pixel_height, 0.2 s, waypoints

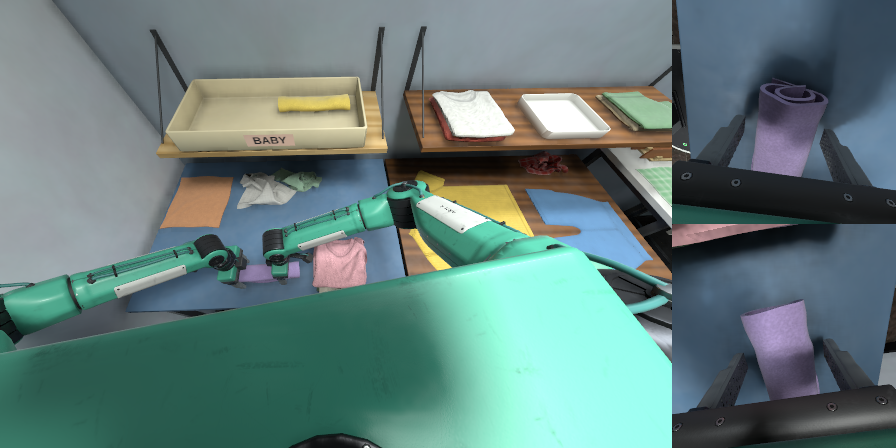R -183 777 260, -8 100 -2, 6 -1 -100, 82. L -326 779 246, 9 100 1, -7 0 100, 82. Base. Camera 807, 0 87 50, 100 0 0

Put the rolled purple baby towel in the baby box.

R284270018500500500500 L244273018500500500500 B500500500
